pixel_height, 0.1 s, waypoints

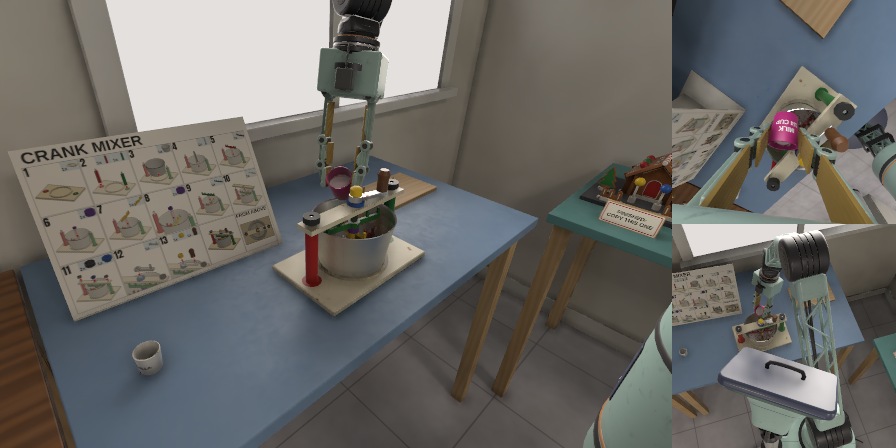R 20 309 719, -8 97 -23, 95 0 -32, 52. Base. Camera 488, 2 51 86, 100 -3 0

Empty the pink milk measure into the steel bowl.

R339175184533499488495 B500501500
